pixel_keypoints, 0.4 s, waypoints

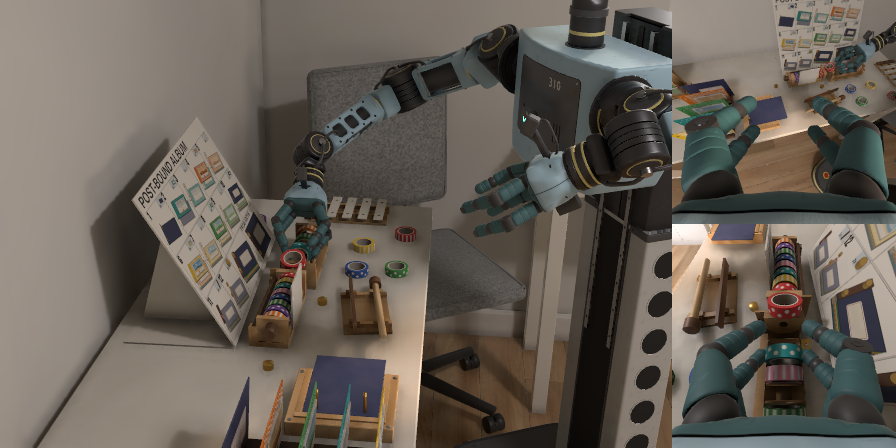R -70 41 1716, -11 85 -52, -99 -5 12, 36, tips 19 -26 131, 19 26 131, -19 27 131, -19 -27 131. L 203 -22 1241, -78 35 51, 37 -39 84, 56, tips 19 36 131, 19 -36 131, -19 -36 131, -19 36 131. Base. Camera 814, 0 -91 -42

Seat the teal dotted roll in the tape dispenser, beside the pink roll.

R470460502483539501442536503t500488500i500512500m500488495r500511495 L725425500652459502639491498t500500500i500500499m500500500r500499500 B500500500
